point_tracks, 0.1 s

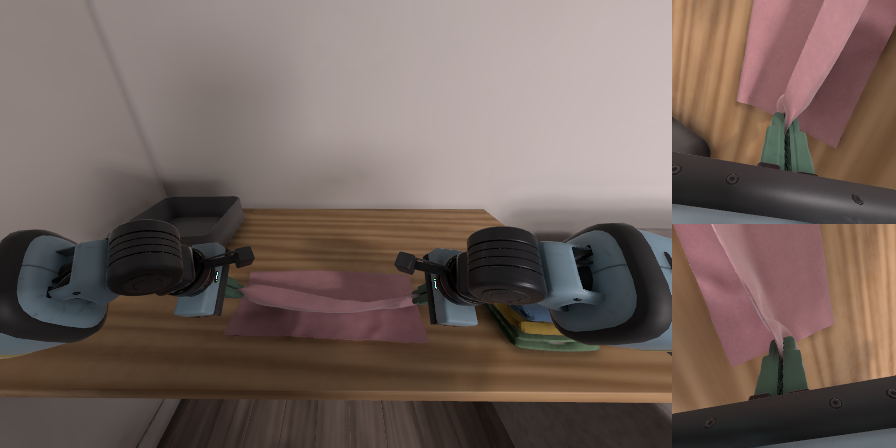R 163 144 440, -13 46 88, 7 -88 47, 2. L -202 137 455, 13 46 88, 6 88 -47, 3. Base. Head 0 30. Camera 1180, 0 -87 -50
0: (454.9, 282.4, 0.334)
1: (418.9, 302.2, 0.434)
2: (417.7, 290.6, 0.445)
10: (195.6, 275.0, 0.350)
11: (234.7, 296.0, 0.450)
12: (236.4, 284.6, 0.460)
base: (0.000, 0.000, 0.000)
head: (0.000, 0.523)

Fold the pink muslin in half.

0: (453.0, 261.4, 0.340)
1: (417.8, 285.1, 0.440)
2: (416.8, 275.0, 0.450)
10: (197.3, 255.4, 0.354)
11: (235.8, 279.7, 0.455)
12: (237.2, 270.0, 0.464)
